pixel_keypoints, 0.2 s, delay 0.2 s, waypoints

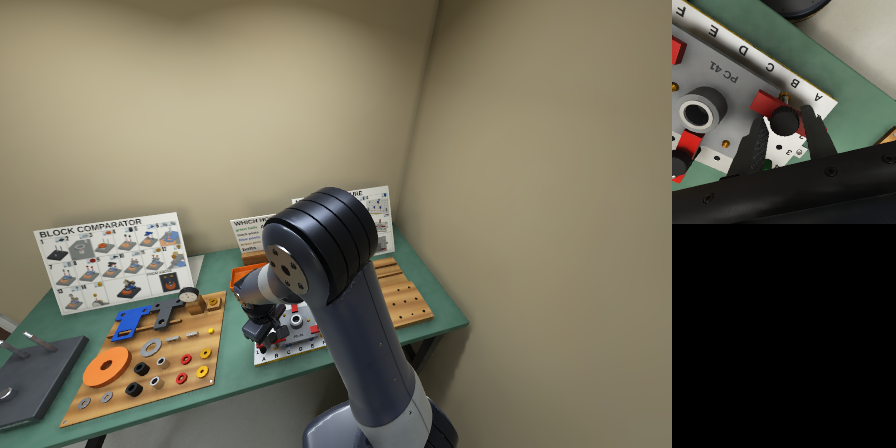R -183 320 640, 0 79 62, -43 56 -71, 36. Base. Camera 706, 0 -79 -61

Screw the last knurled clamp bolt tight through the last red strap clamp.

R426628488439651486429674495 B501500500
